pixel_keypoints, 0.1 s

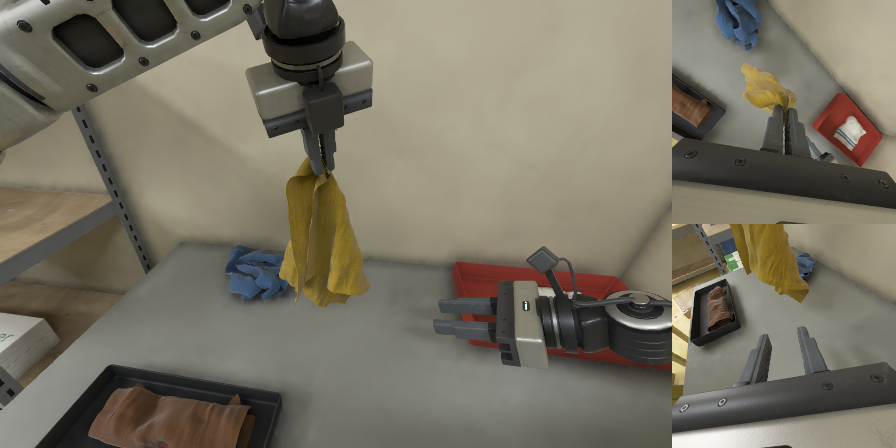R 166 140 436, -81 13 57, 45 -47 76, 33. L -18 -79 361, 7 55 83, 92 -35 16, 5. Base. Head -6 32. Camera 512, 0 -85 -52

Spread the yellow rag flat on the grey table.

R703643499 L471261502494398506475411497 B500500500
